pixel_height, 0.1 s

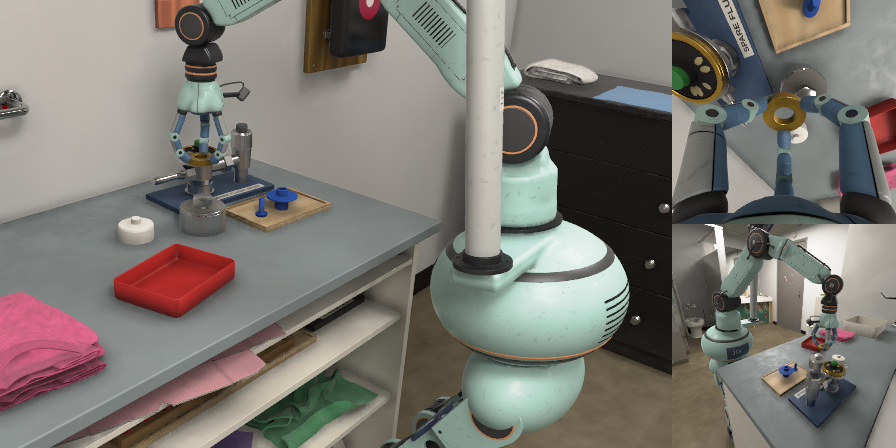R -236 466 1405, 0 100 -1, 3 -1 -100, 44, tips 0 -30 146, 26 15 146, -26 15 146. Base. Camera 607, 3 39 92, 100 -7 0

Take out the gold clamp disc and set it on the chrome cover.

R201171115499500500485t500513496i482492493m518489493 B500500500
